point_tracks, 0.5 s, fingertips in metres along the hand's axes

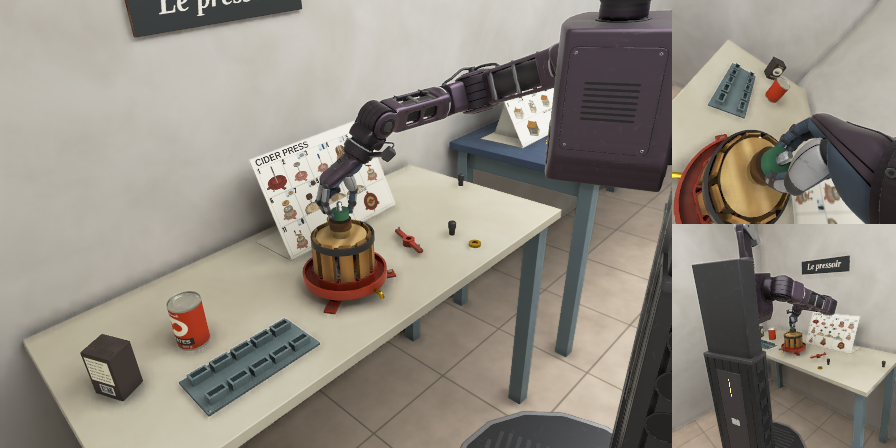R 7 -28 1099, 8 88 46, -96 20 -22, 28, tips 13 17 105, 20 58 105, 6 58 105, -9 36 47, -18 35 43. Base. Camera 670, -8 -88 -47
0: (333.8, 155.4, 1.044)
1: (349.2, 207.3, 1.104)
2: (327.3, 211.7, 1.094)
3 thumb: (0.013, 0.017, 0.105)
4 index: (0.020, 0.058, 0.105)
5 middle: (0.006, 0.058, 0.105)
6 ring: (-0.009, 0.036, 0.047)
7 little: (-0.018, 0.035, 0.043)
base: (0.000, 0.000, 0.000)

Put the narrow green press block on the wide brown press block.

0: (333.8, 157.0, 1.046)
1: (351.3, 208.4, 1.107)
2: (325.1, 213.6, 1.095)
3 thumb: (0.013, 0.011, 0.105)
4 index: (0.020, 0.064, 0.106)
5 middle: (0.006, 0.063, 0.105)
6 ring: (-0.009, 0.035, 0.047)
